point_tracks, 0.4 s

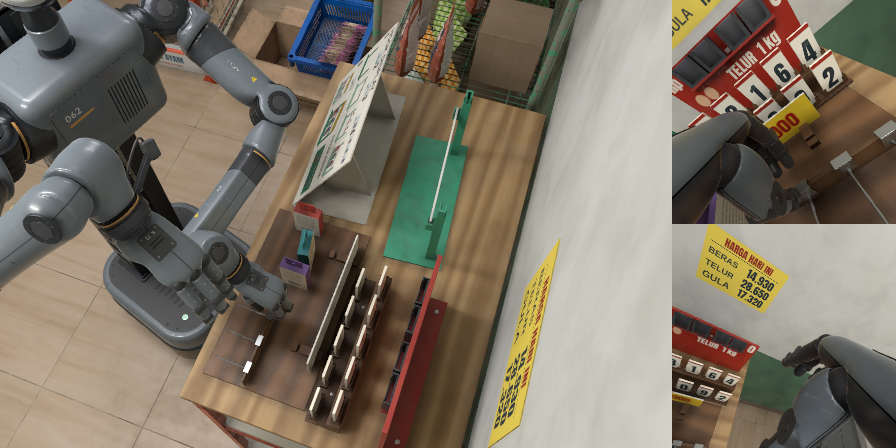R -204 76 872, 2 47 88, 79 53 -30, 96, tips 17 -13 122, 29 106 123, 6 107 125, -18 107 121. L -146 185 1306, 2 47 88, -94 -28 17, 22, tips 17 -28 123, 25 -66 125, 6 -65 124, -13 -40 66. Camera 1323, -2 -47 -88
0: (172.1, 238.4, 0.766)
1: (164.8, 254.1, 0.889)
2: (223.2, 298.8, 0.854)
3: (0.017, -0.013, 0.122)
4: (0.029, 0.106, 0.123)
5: (0.006, 0.107, 0.125)
6: (-0.018, 0.107, 0.121)
10: (260.2, 287.9, 1.200)
11: (258.6, 305.9, 1.309)
12: (276.4, 311.8, 1.302)
13: (0.017, -0.028, 0.123)
14: (0.025, -0.066, 0.125)
15: (0.006, -0.065, 0.124)
16: (-0.013, -0.040, 0.066)

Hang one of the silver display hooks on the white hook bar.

0: (172.0, 238.3, 0.766)
1: (164.8, 254.0, 0.889)
2: (223.1, 298.7, 0.854)
10: (262.2, 291.2, 1.220)
11: (260.5, 309.1, 1.329)
12: (277.9, 315.2, 1.321)
14: (0.025, -0.066, 0.124)
16: (-0.013, -0.041, 0.066)
